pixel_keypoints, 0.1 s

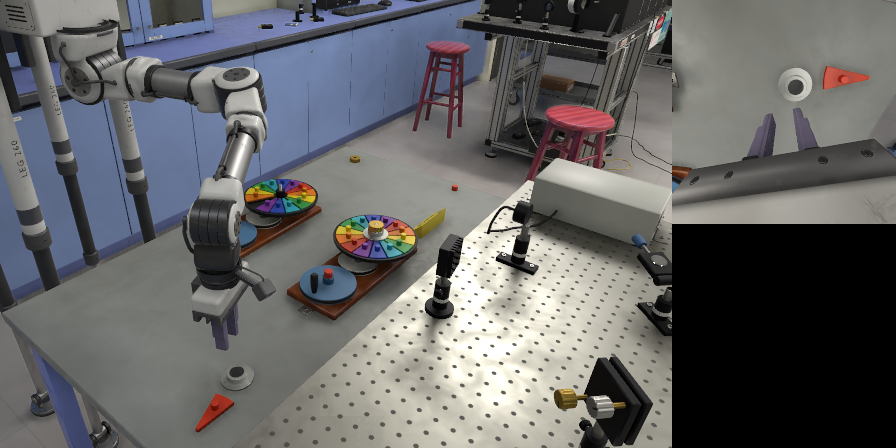R -183 187 886, -3 85 53, -27 50 -82, 26. Base. Camera 693, 2 -85 -52

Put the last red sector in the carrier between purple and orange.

R375622442389694447375724445 B500500500
